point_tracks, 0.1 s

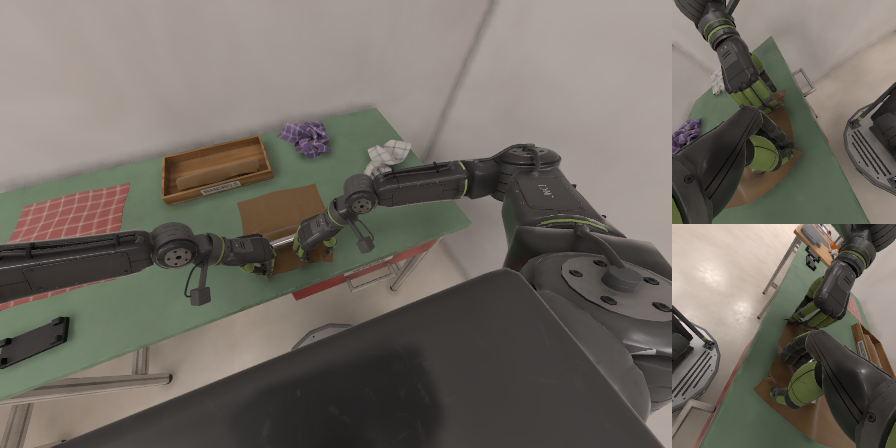R -50 79 598, -1 53 85, -97 21 -15, 42, tips 15 19 124, 21 75 126, 4 76 125, -13 76 122, -28 78 109. L -176 118 571, 4 56 83, -90 38 -21, 0, tips 14 -38 125, 21 -50 125, 2 -47 126, -12 -47 121, -28 -49 110. Base. Head -20 58. Camera 1429, 0 -53 -85
0: (313.1, 229.6, 0.496)
1: (327.6, 249.8, 0.602)
2: (304.9, 255.2, 0.593)
3: (0.015, 0.019, 0.124)
4: (0.021, 0.075, 0.126)
5: (0.004, 0.076, 0.125)
6: (-0.013, 0.076, 0.122)
7: (-0.028, 0.078, 0.109)
10: (249.0, 247.2, 0.472)
11: (262.1, 271.0, 0.569)
12: (269.7, 267.7, 0.573)
13: (0.014, -0.038, 0.125)
14: (0.021, -0.050, 0.125)
15: (0.002, -0.047, 0.126)
16: (-0.012, -0.047, 0.121)
17: (-0.028, -0.049, 0.110)
base: (0.000, 0.000, 0.000)
head: (-0.348, 1.012)

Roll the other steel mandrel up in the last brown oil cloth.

0: (313.0, 230.2, 0.499)
1: (327.6, 250.2, 0.605)
2: (304.8, 255.7, 0.596)
3: (0.015, 0.018, 0.125)
6: (-0.013, 0.075, 0.122)
13: (0.018, -0.070, 0.110)
14: (0.019, -0.032, 0.117)
15: (0.005, -0.038, 0.120)
16: (-0.012, -0.048, 0.122)
17: (-0.028, -0.050, 0.110)
